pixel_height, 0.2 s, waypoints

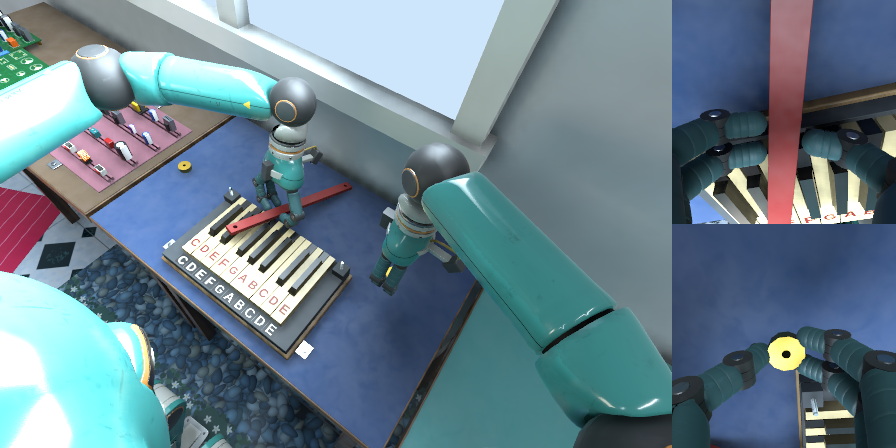R 131 529 279, 0 100 0, -61 0 -79, 18, tips 0 -18 145, 12 17 146, -12 16 146. L -76 578 423, -14 97 -19, 62 -6 -78, 23, tips 0 21 130, 12 -19 131, -12 -19 131. Base. Camera 619, 5 82 57, 100 -7 0

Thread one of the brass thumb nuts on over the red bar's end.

R400285096499500500485t500513495i500487495m500492497 L277213041500500500493t500498500i500505500m500505500
